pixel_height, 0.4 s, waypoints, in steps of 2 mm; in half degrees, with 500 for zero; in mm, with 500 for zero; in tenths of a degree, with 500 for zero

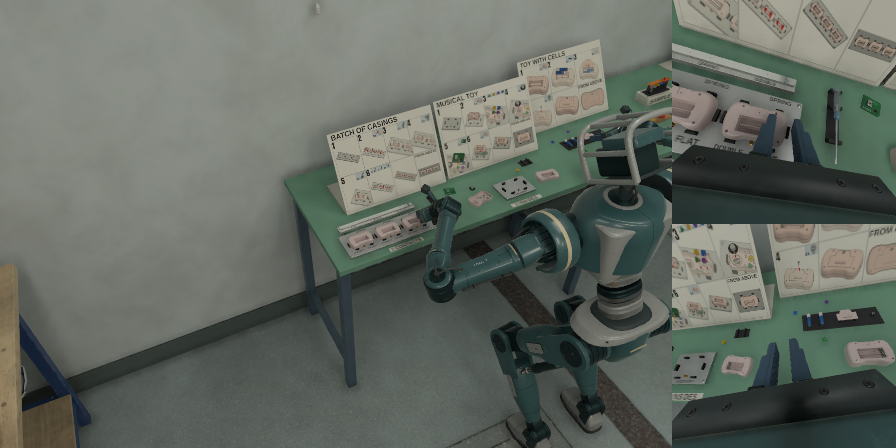R 889 1269 1761, -44 56 70, 85 1 53, 16. L 231 1381 1505, -30 70 65, 90 -2 44, 23. Base. Camera 2242, -4 68 73, 100 6 0

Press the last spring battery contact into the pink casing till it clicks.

R595136486500500500500 L423216422499500498499 B500500500
